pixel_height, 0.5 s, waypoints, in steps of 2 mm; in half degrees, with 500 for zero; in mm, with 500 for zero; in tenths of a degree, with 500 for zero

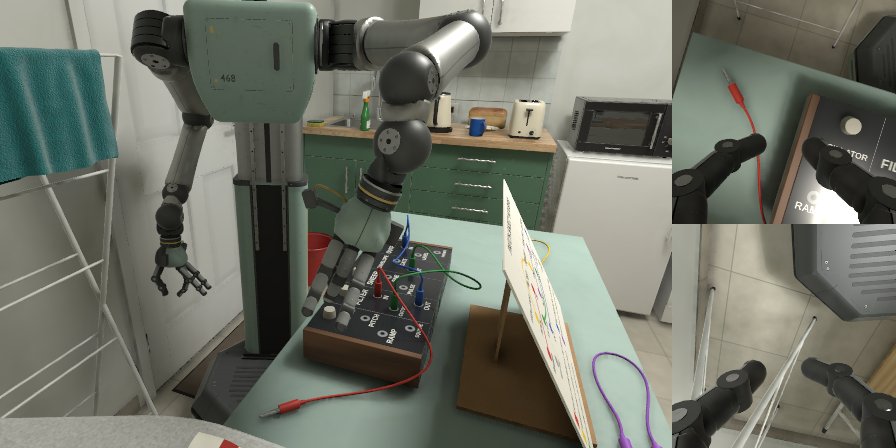R -489 654 1091, -5 99 -13, 100 5 0, 25, tips 0 -22 145, 23 102 129, 0 20 147, -23 102 129. L 0 314 542, -38 93 1, 14 5 99, 25, tips 0 22 145, 23 -102 130, 0 -21 147, -23 -102 129. Base. Camera 1281, 1 36 93, 100 -1 0

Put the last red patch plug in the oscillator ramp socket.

R172290313500500500501t500500500i500500500m500501500r500500500 L318336456501448538500t500500500i500500500m500500500r500501500 B500500500
